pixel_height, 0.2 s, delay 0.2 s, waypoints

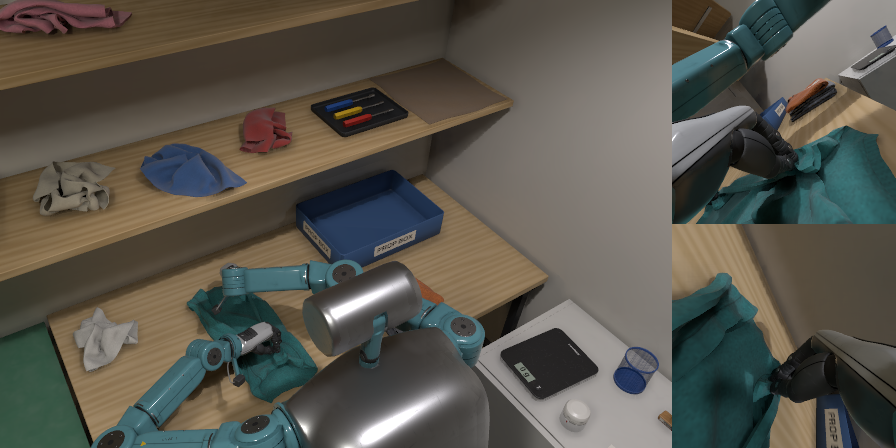R -220 1272 1196, 29 91 31, -55 -11 83, 0, tips 16 40 125, 22 50 126, 4 45 124. L -106 1259 975, 41 87 28, -56 48 -67, 0, tips 12 -42 124, 21 -46 124, 8 -54 127. Base. Camera 1311, 3 65 76, 100 -4 0

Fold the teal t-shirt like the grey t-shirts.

R239288035501500500501t505536481i495475487m502490494 L270351042502500497500t507465482i497521488m497515492 B500500500
